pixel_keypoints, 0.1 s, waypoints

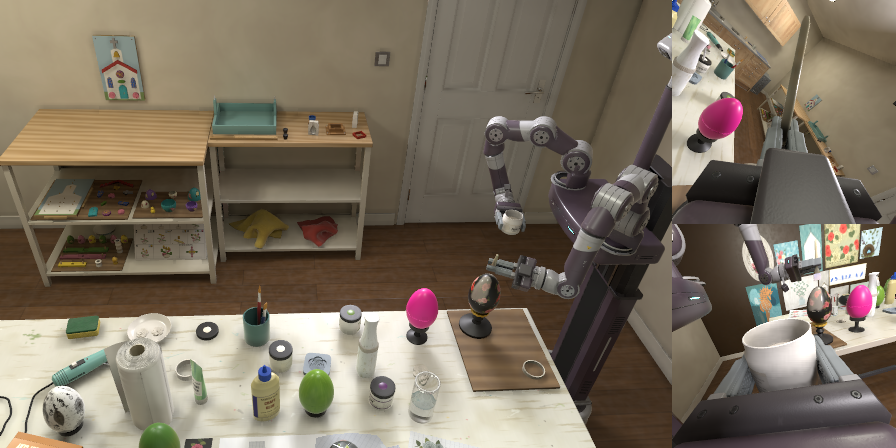R 663 7 2078, -8 61 -79, -100 -9 3, 73. L 477 126 1690, -93 -25 26, 32 -91 28, 10. Base. Camera 1407, 5 -80 -59

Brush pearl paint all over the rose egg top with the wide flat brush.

R669474500684503500662500500 L693582493654563491652571492 B500500500
